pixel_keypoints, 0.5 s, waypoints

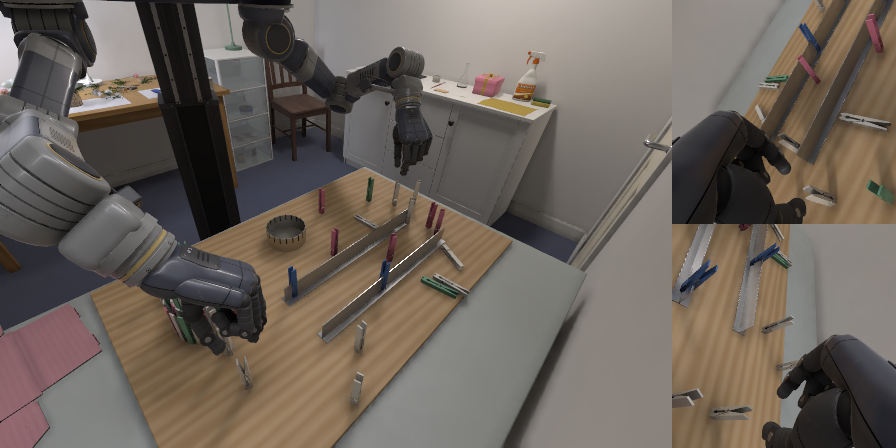R -122 139 373, 7 93 37, 93 -20 31, 13, tips 15 27 124, 15 67 125, 6 43 74, -10 40 66, -21 39 59. L 161 -143 761, -4 79 61, -17 -61 77, 14, tips 15 -26 124, 15 -67 125, 6 -43 74, -10 -40 66, -21 -39 60. Base. Camera 473, 4 -79 -61

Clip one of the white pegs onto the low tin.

R378536501387673503411663499t500500500i500499500m500500499r500500500l500500500 L569367535559430528562438536t500495500i500504500m500500500r500500500l500500500 B500500500
